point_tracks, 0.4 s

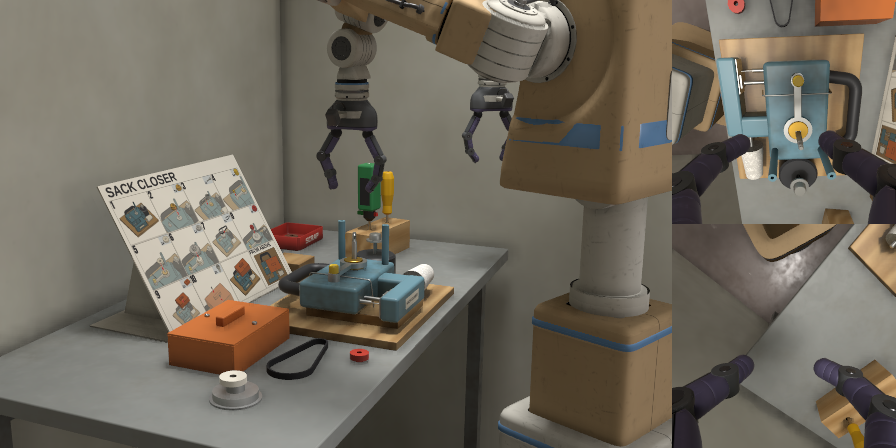R 332 -149 1794, 0 97 23, -98 5 -21, 47, tips 0 -32 146, 0 32 147. L 28 -74 1483, 0 97 23, -91 -9 40, 54, tips 0 36 146, 0 -35 147. Base. Camera 512, 0 -97 -23
0: (490.6, 98.2, 1.767)
1: (503.0, 153.7, 1.801)
2: (473.9, 154.8, 1.787)
3: (0.000, -0.032, 0.146)
4: (0.000, 0.032, 0.147)
10: (350.9, 114.1, 1.455)
11: (331.9, 180.2, 1.497)
12: (370.0, 183.1, 1.468)
13: (0.000, 0.036, 0.146)
14: (0.000, -0.035, 0.147)
base: (0.000, 0.000, 0.000)

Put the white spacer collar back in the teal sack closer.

0: (490.6, 98.2, 1.767)
1: (503.0, 153.7, 1.802)
2: (473.8, 154.8, 1.787)
10: (334.4, 128.6, 1.409)
11: (315.4, 196.4, 1.451)
12: (354.3, 199.7, 1.421)
